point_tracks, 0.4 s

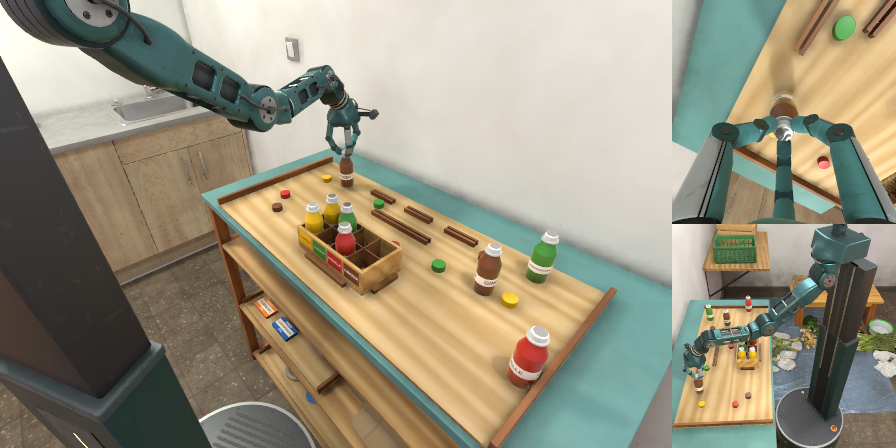R 30 -227 1094, 8 78 62, -72 48 -50, 20, tips 0 -18 152, 15 9 152, -16 9 152. Base. Camera 577, -4 -82 -57
0: (342.1, 112.2, 1.019)
1: (349.2, 147.5, 1.104)
2: (340.1, 152.3, 1.084)
3: (0.000, -0.018, 0.152)
4: (0.015, 0.009, 0.152)
5: (-0.016, 0.009, 0.152)
base: (0.000, 0.000, 0.000)

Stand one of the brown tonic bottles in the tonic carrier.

0: (349.8, 112.7, 0.932)
1: (356.1, 152.5, 1.010)
2: (349.0, 155.2, 1.001)
3: (0.000, -0.006, 0.147)
4: (0.002, 0.001, 0.145)
5: (-0.003, 0.001, 0.144)
